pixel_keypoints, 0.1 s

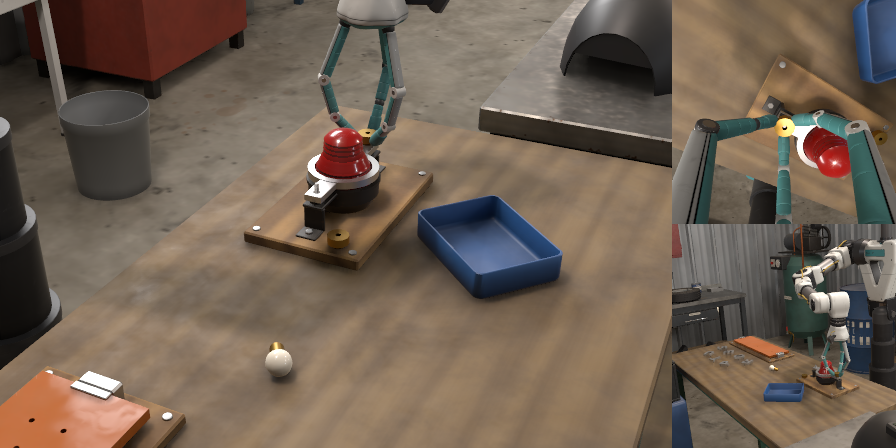R 41 -117 1184, -2 89 46, -44 40 -80, 19, tips 0 -15 199, 14 9 199, -14 8 199. Camera 577, -1 -86 -51

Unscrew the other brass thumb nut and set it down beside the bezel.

R534226500528358495533368504t500513496i484488493m519491493
